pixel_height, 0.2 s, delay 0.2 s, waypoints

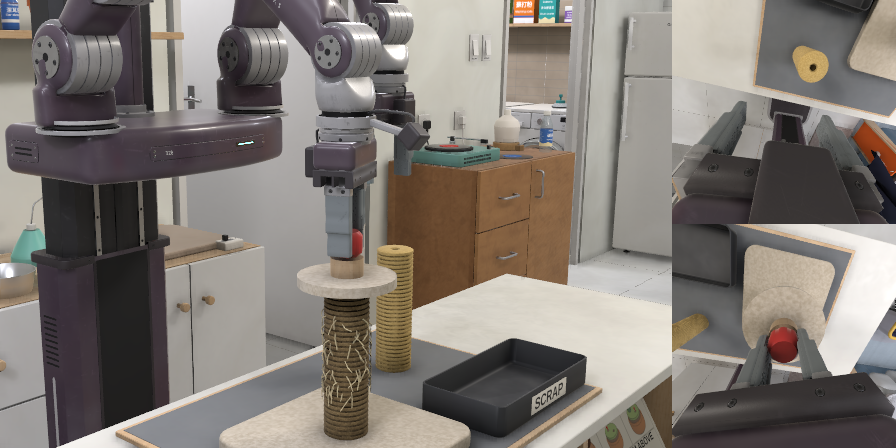R 13 235 1015, 0 100 0, -32 0 -95, 35. L 76 200 1360, 0 100 0, -61 0 -79, 94. Base. Camera 508, 0 20 98, 100 0 0

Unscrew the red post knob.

R345242273499398500490 L383170308 B500500500
